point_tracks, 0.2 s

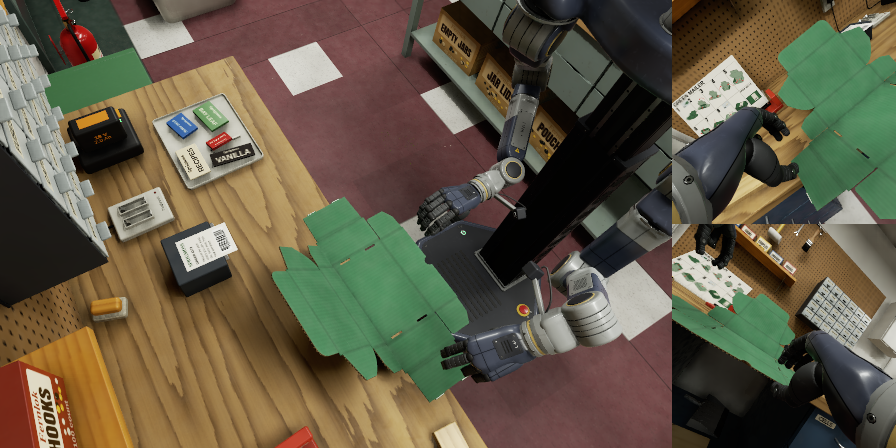R 227 15 1124, -68 65 34, -50 -7 -86, 31, tips 15 24 124, 21 69 125, 4 70 125, -12 71 122, -27 73 109. L 233 240 878, -26 41 87, 91 -19 36, 45, tips 15 -17 124, 24 -77 125, 6 -76 125, -10 -40 67, -22 -39 59. Base. Camera 1899, 5 -47 -88
0: (469.5, 195.4, 1.083)
1: (433.9, 230.0, 1.146)
2: (426.8, 228.8, 1.102)
3: (0.015, 0.024, 0.124)
4: (0.021, 0.069, 0.125)
5: (0.004, 0.070, 0.125)
6: (-0.012, 0.071, 0.122)
7: (-0.027, 0.073, 0.109)
10: (497.0, 339.8, 0.774)
11: (474.8, 347.6, 0.890)
12: (446.3, 357.6, 0.867)
13: (0.015, -0.017, 0.124)
14: (0.024, -0.077, 0.125)
15: (0.006, -0.076, 0.125)
16: (-0.010, -0.040, 0.067)
17: (-0.022, -0.039, 0.059)
base: (0.000, 0.000, 0.000)

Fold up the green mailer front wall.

0: (469.3, 198.8, 1.093)
1: (433.3, 233.0, 1.153)
2: (426.7, 231.5, 1.108)
4: (0.021, 0.070, 0.125)
10: (493.0, 339.5, 0.776)
11: (469.6, 346.4, 0.893)
12: (442.5, 359.4, 0.866)
15: (0.006, -0.077, 0.126)
17: (-0.021, -0.039, 0.058)
